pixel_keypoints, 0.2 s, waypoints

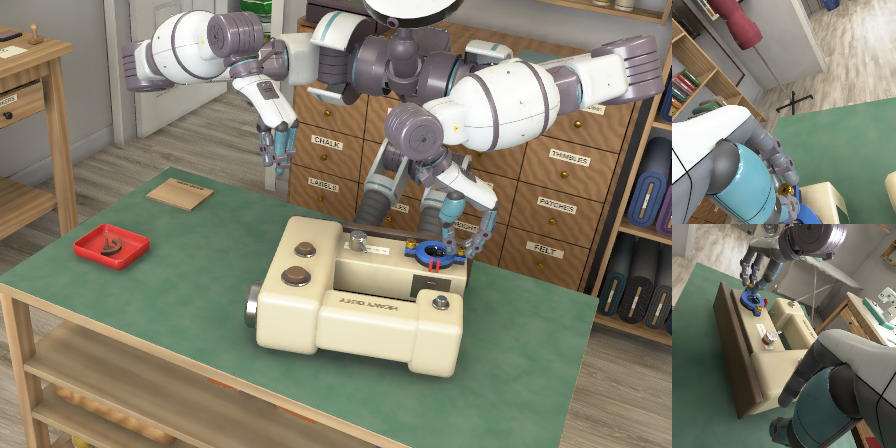R -122 -121 1482, -9 85 51, 61 45 -65, 5, tips 22 40 153, 24 77 155, 9 54 93. L 235 39 1400, -6 85 52, -99 3 -17, 12, tips 22 -38 153, 34 -68 155, 9 -72 155. Base. Camera 874, 8 -85 -52

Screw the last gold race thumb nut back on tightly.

Rt500500500m500500500 L635445500620530502630531499t500493499i499502498m500504498 B500500500
